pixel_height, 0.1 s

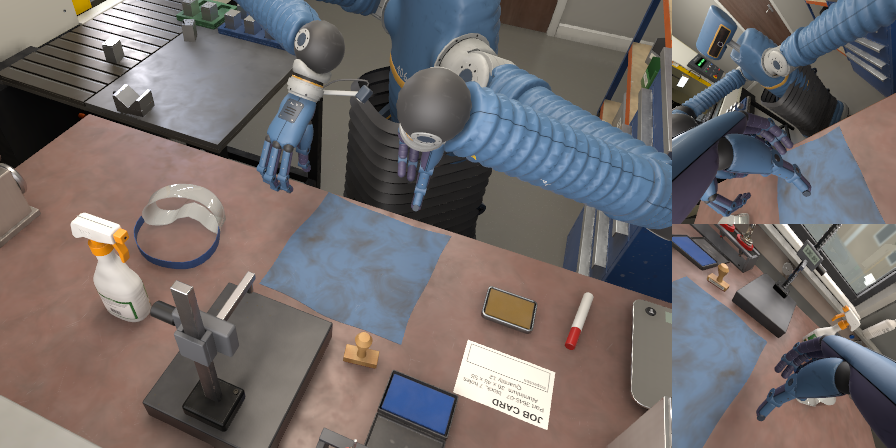R -48 640 731, 1 100 3, -53 3 -85, 52, tips 15 8 144, 23 74 142, 6 75 142, -10 76 137. L 153 546 602, -1 100 -2, -12 -2 -99, 52, tips 15 -8 144, 23 -75 142, 6 -75 142, -10 -76 137. Camera 769, 3 73 69, 100 -4 0

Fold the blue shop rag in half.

R299180123500497499499t500500500i500500500m500500500r500500500 L418199200499508500501t500501500i500500500m500500500r500500500
